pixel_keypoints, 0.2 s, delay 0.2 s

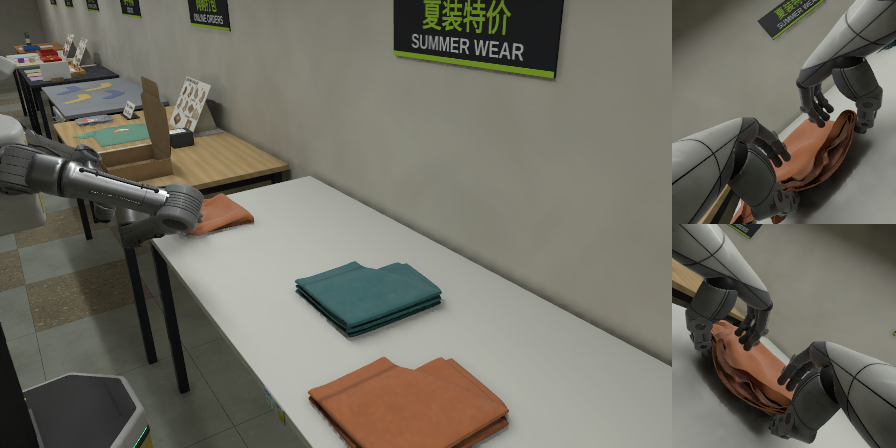R -490 6 1906, 43 61 66, 50 -77 39, 42, tips 14 22 134, 25 80 135, 7 80 135, -12 80 131. L -558 -30 1994, 51 66 56, -78 63 -3, 42, tips 14 -22 134, 25 -79 135, 7 -79 135, -11 -79 132. Base. Camera 1587, -4 -92 -40

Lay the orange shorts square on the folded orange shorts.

R331467499348510500358492498t500501500i500500500m500501500r500500500 L317450500335493500345479499t500499500i500500500m500500500r500500500 B500500500
